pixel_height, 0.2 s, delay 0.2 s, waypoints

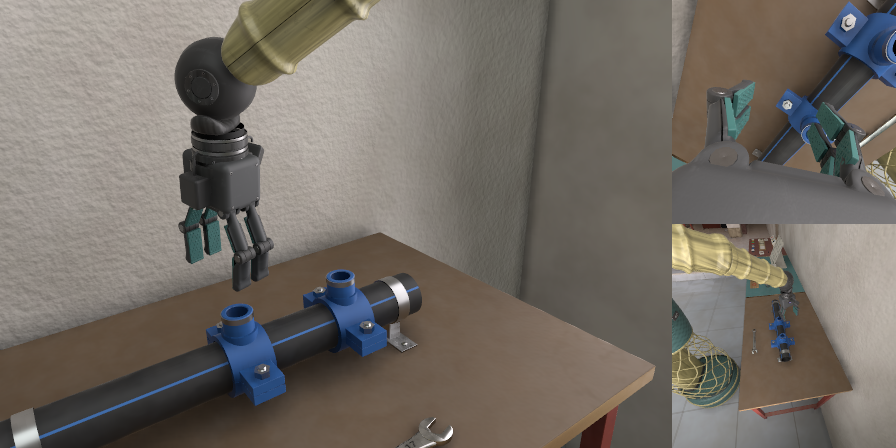R -153 286 602, -9 99 10, 76 13 -63, 81. Camera 453, -2 37 93, 100 4 0

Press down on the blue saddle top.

R215222217531473520531
